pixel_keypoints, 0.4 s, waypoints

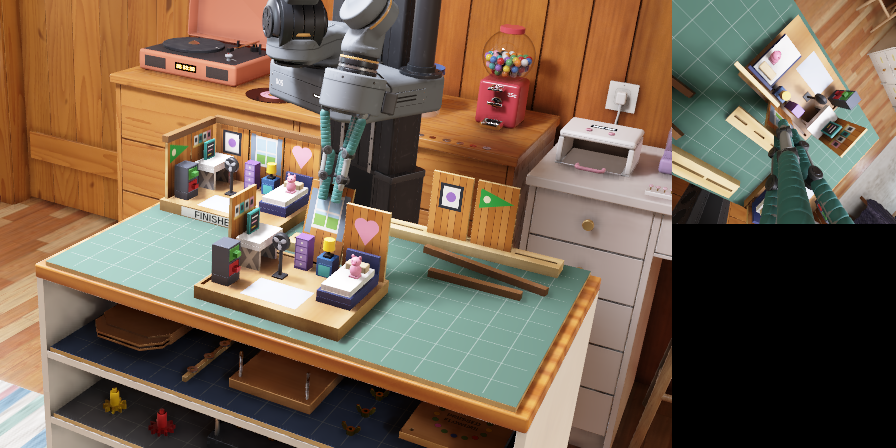R -7 -50 1500, -20 96 18, -39 9 -91, 11. Base. Camera 681, 7 -92 -38

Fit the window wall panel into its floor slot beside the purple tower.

R510349500499455499492457502 B500501500
